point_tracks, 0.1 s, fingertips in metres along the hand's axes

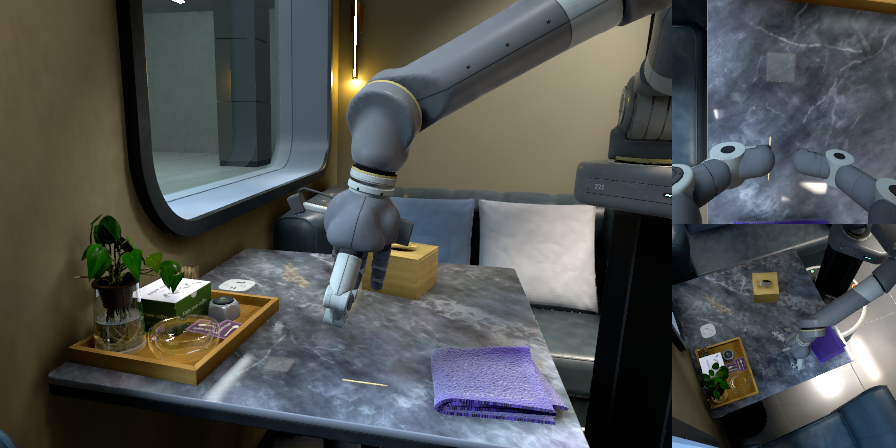R 6 124 668, -21 94 26, 23 -21 95, 14, tips 0 -20 158, 30 125 157, 0 17 160, -30 125 157. Camera 354, 1 -98 -21
0: (359.1, 231.4, 0.637)
1: (336.7, 318.1, 0.652)
2: (342.1, 308.5, 0.684)
3 thumb: (0.000, -0.020, 0.158)
4 index: (0.030, 0.125, 0.157)
5 middle: (0.000, 0.017, 0.160)
6 ring: (-0.030, 0.125, 0.157)

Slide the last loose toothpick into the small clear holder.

0: (355.7, 249.0, 0.630)
1: (348.1, 339.8, 0.640)
2: (352.9, 329.3, 0.672)
3 thumb: (0.000, -0.019, 0.157)
6 ring: (-0.030, 0.124, 0.157)
